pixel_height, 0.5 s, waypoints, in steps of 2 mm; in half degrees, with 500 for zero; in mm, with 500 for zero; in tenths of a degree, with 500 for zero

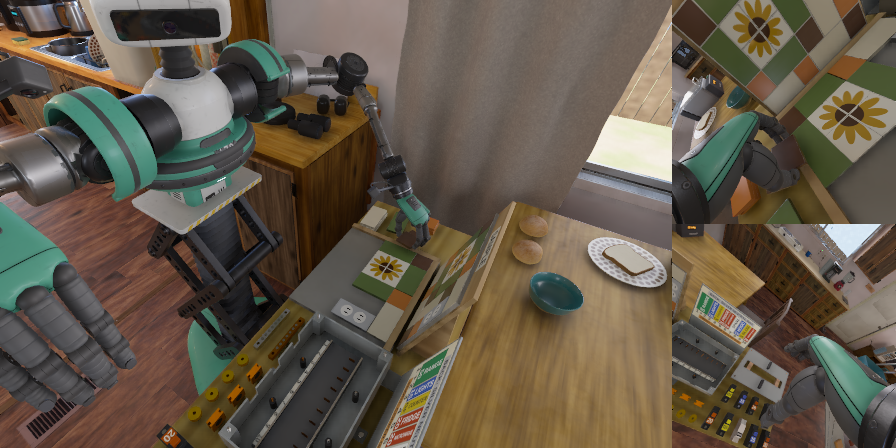R -218 265 164, 0 100 -1, 85 0 -53, 96, tips 15 -12 123, 21 106 124, 4 106 125, -13 107 122, -28 104 102. L 228 706 746, -1 100 0, -71 -1 70, 47, tips 15 -15 125, 23 -77 126, 6 -77 125, -9 -40 60, -21 -41 55. Base. Camera 1556, 1 66 75, 100 -2 0

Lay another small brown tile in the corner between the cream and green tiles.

R075328646 L387263426497488503485t501487498i499506499m500506499r500499497l500500498 B500500500
